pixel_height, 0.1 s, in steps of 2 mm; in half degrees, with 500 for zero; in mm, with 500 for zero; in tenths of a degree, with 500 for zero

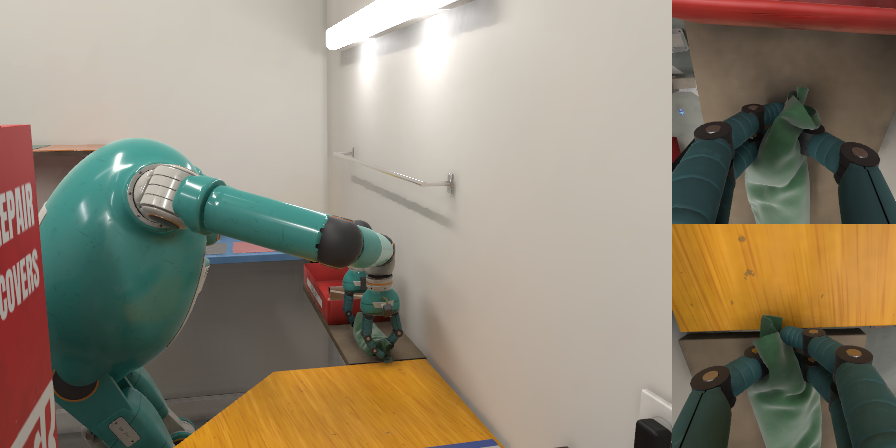R 103 548 1400, 4 100 1, -98 4 -20, 0, tips 0 -8 146, 12 5 147, -12 5 147. L 65 549 1579, 4 100 1, 98 -4 20, 0, tips 0 8 145, 12 -6 147, -12 -7 147. Base. Camera 1276, 0 18 98, 100 0 0

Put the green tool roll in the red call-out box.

R381346367501500498500t500526485i500481490m500479488 L361321366501500498500t500488495i500509496m500509497 B500500500
